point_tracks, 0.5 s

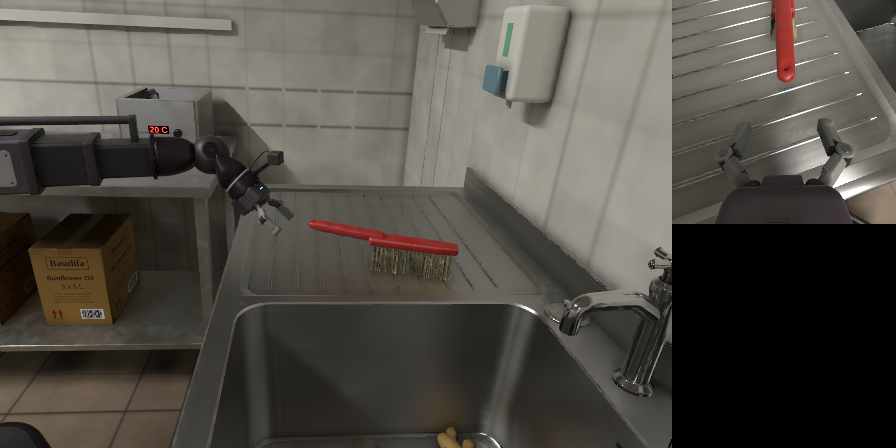R -97 2 899, 72 68 10, -21 35 -91, 70. Camera 420, 4 -92 -40
0: (239.2, 181.3, 0.887)
1: (291.8, 216.2, 0.940)
2: (277.7, 232.6, 0.858)

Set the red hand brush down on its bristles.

0: (204.7, 176.8, 0.902)
1: (258.3, 211.5, 0.955)
2: (241.3, 227.1, 0.873)
